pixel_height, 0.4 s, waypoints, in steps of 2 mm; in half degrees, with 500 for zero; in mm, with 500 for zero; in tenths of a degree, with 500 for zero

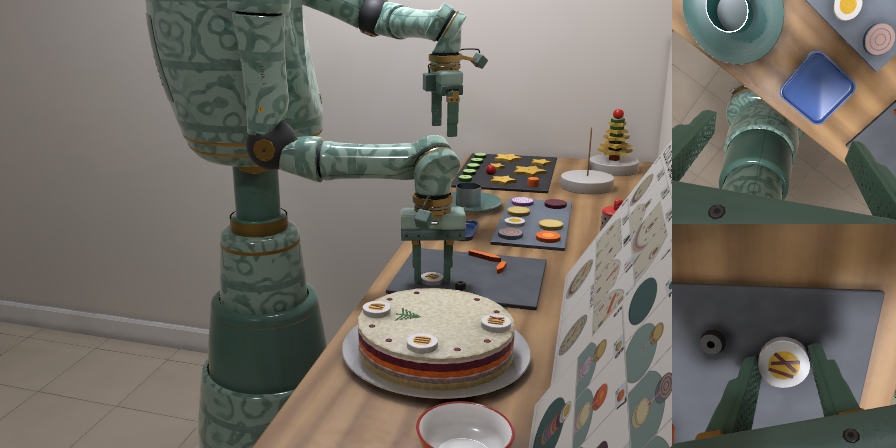R 157 520 1222, 0 100 -1, -100 0 7, 41. L 224 319 1569, 0 100 0, 14 0 -99, 110. Base. Camera 1391, -1 32 95, 100 3 0

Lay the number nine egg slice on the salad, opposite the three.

R432272437500500500496 B500500500
